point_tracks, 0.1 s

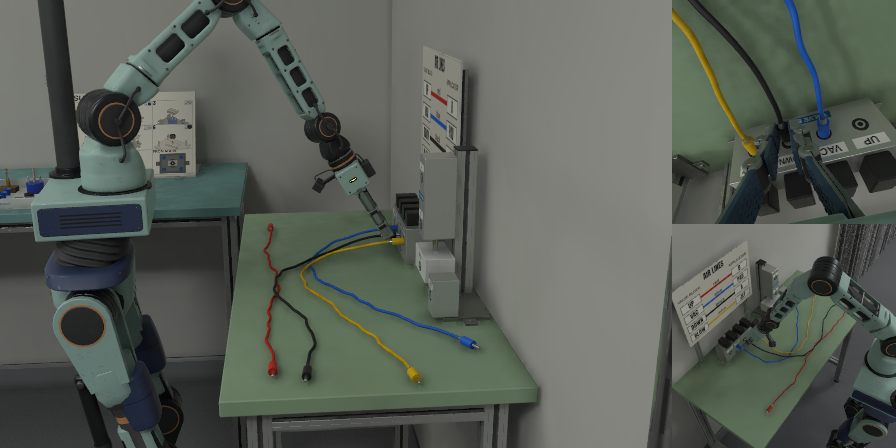R 114 11 1848, 52 81 28, -6 -29 96, 14. Base. Camera 1469, -1 -96 -29
0: (357.6, 185.6, 1.814)
1: (384.5, 230.1, 1.831)
2: (382.7, 225.7, 1.864)
base: (0.000, 0.000, 0.000)

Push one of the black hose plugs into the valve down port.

0: (358.2, 185.6, 1.814)
1: (385.2, 229.4, 1.835)
2: (383.8, 225.9, 1.861)
